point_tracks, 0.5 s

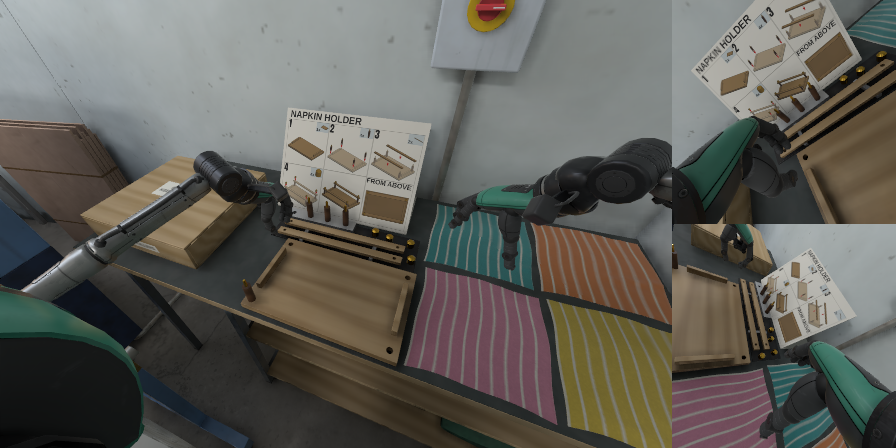R 260 30 483, 4 74 68, -47 -58 66, 96, tips 15 -12 123, 21 106 124, 4 106 125, -13 107 122, -28 104 102. L -136 -1 643, 3 74 67, -37 63 -68, 32, tips 15 -24 124, 24 -70 125, 6 -71 126, -10 -40 66, -21 -39 60. Base. Head 22 38. Camera 547, -3 -74 -67
0: (505.6, 184.3, 0.402)
1: (508.6, 261.9, 0.445)
2: (454.9, 221.3, 0.522)
3: (0.015, -0.012, 0.123)
4: (0.021, 0.106, 0.124)
5: (0.004, 0.106, 0.125)
6: (-0.013, 0.107, 0.122)
7: (-0.028, 0.104, 0.102)
10: (268.0, 179.8, 0.563)
11: (272.3, 229.4, 0.626)
12: (283.6, 215.8, 0.661)
13: (0.015, -0.024, 0.124)
14: (0.024, -0.070, 0.125)
15: (0.006, -0.071, 0.126)
16: (-0.010, -0.040, 0.066)
17: (-0.021, -0.039, 0.060)
base: (0.000, 0.000, 0.000)
head: (0.384, 0.663)

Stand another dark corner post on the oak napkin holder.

0: (505.7, 184.4, 0.402)
1: (508.6, 261.9, 0.445)
2: (455.0, 221.3, 0.522)
10: (290.6, 158.3, 0.626)
11: (292.7, 205.3, 0.689)
12: (302.0, 193.8, 0.725)
14: (0.024, -0.069, 0.125)
head: (0.387, 0.660)
